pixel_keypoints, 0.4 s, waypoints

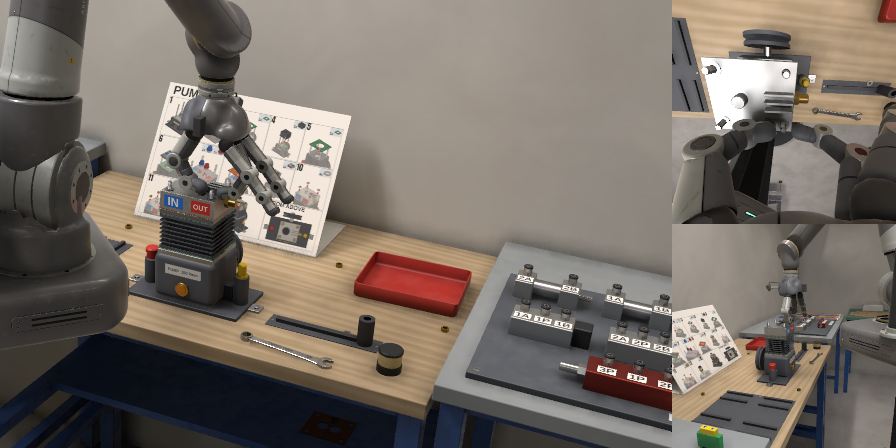R -211 -50 1610, -9 92 39, 94 21 -28, 19, tips 0 -22 158, 30 124 157, 0 20 160, -30 124 157. Base. Camera 1596, 9 -92 -39

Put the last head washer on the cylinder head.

R387335491368431495400443488t500487501i500499500m500512500r500500500
